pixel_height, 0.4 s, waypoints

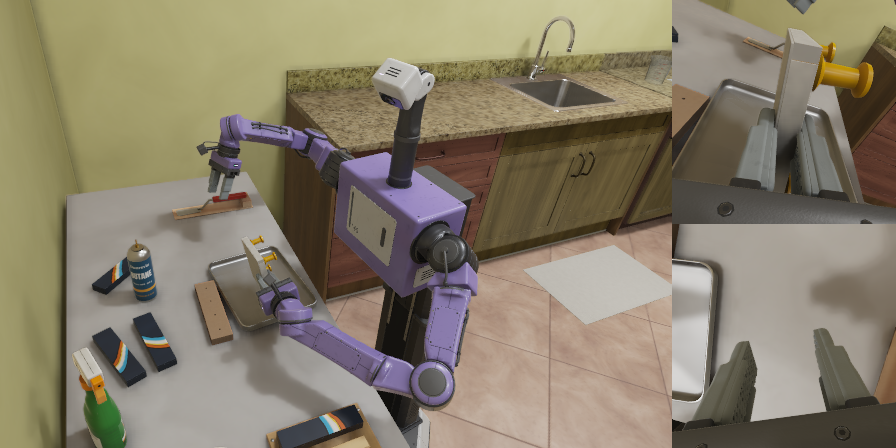R -311 803 1323, -23 94 -26, -75 1 67, 48. L -124 859 991, -46 14 88, 86 -19 48, 17. Base. Camera 987, 4 56 83, 100 -8 0

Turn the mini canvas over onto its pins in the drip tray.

R217179162500528500500 L263272128469517549493 B500500500
